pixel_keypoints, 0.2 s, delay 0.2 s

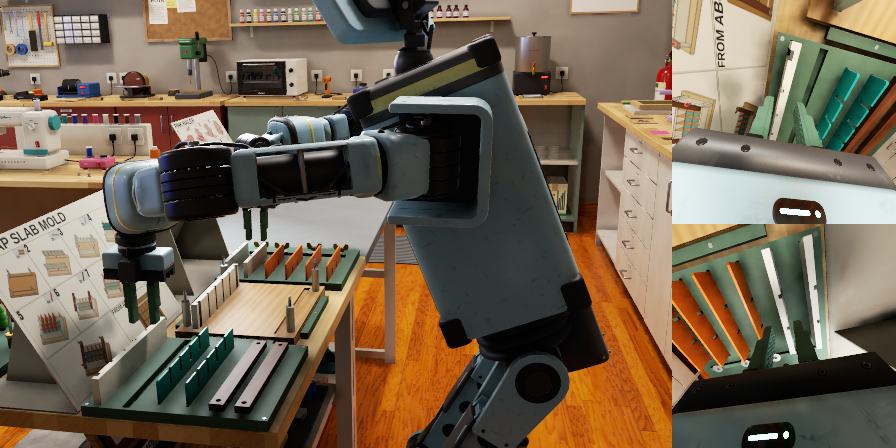R -192 27 1741, 1 97 25, -98 -4 20, 26. L -336 161 1265, 2 96 26, 98 3 -19, 28. Base. Camera 555, -2 -96 -26

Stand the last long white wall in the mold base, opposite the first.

R418443500 L302544500321641500296639500 B500500500
